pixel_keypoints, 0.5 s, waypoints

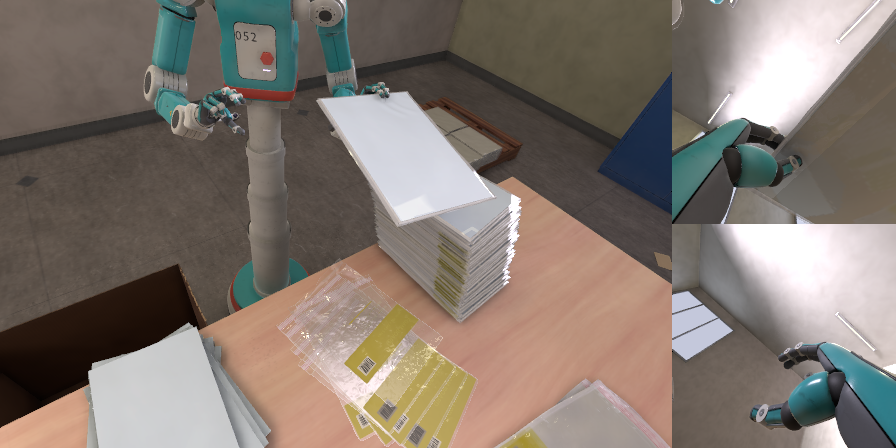R -165 -184 625, 77 53 -36, 12 -67 -73, 47, tips 9 3 82, 16 59 82, 4 59 83, -6 26 44, -14 26 39. L 95 -250 737, 51 37 -78, -7 92 38, 3, tips 11 -27 82, 15 -39 83, 4 -40 83, -7 -28 37, -15 -28 34. Camera 1531, 10 -69 -71

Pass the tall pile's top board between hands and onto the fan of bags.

R360297500405365503402310497t500500500i500499500m500500500r500500500l500500500 L502321447532334431533320436t503488495i499506498m500508496r500500500l500501500
